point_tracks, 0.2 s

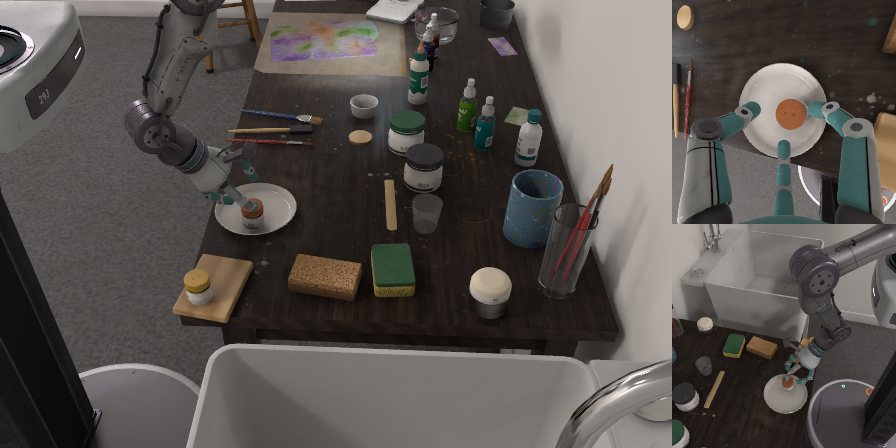R -160 -53 1180, 52 40 76, -38 90 -22, 53, tips 0 -33 123, 29 17 123, -29 17 123. Camera 1558, -1 -75 -66
0: (197.1, 159.9, 1.090)
1: (251.7, 173.9, 1.189)
2: (234.5, 211.3, 1.172)
3: (0.000, -0.033, 0.123)
4: (0.029, 0.017, 0.123)
5: (-0.029, 0.017, 0.123)

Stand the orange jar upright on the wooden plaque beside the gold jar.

0: (202.4, 172.3, 1.109)
1: (255.6, 185.1, 1.208)
2: (238.7, 222.1, 1.192)
5: (-0.028, 0.016, 0.123)
